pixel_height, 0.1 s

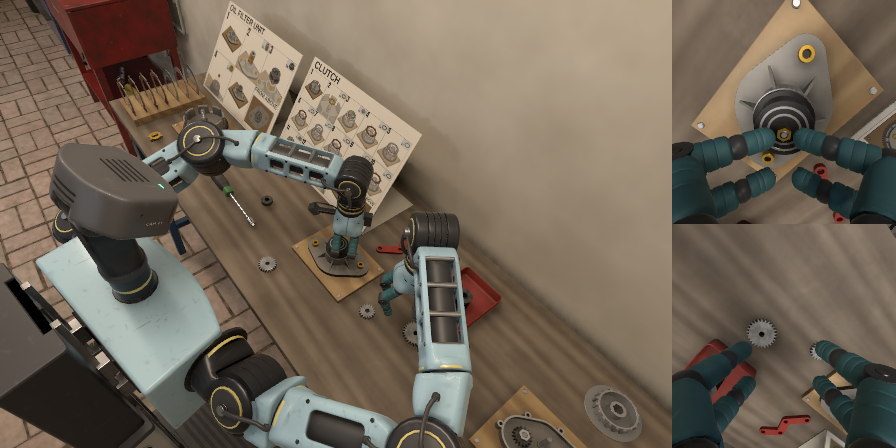R 174 710 402, 0 100 0, -99 0 14, 55, tips 18 -36 131, 19 35 131, -19 35 131, -19 -35 131. L 63 784 596, 0 100 0, 19 0 98, 12, tips 19 14 109, 19 -14 109, -19 -14 108, -19 14 109. Base. Camera 850, 4 76 65, 100 -5 0

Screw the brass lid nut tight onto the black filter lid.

R406304140500500500500t500500500i500500500m500501500r500500500 L344241067500422500499t500500500i500500500m500500500r500500500 B500500500
